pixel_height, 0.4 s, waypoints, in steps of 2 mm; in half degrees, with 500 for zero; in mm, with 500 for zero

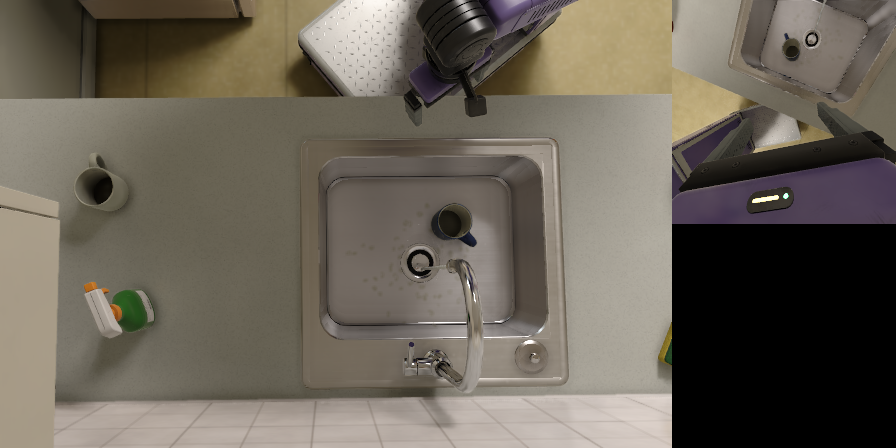R 189 960 292, 14 99 -3, -81 10 -58, 110. Camera 2159, 1 100 9, 100 -1 0

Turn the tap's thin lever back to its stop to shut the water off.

R441101598496501501460
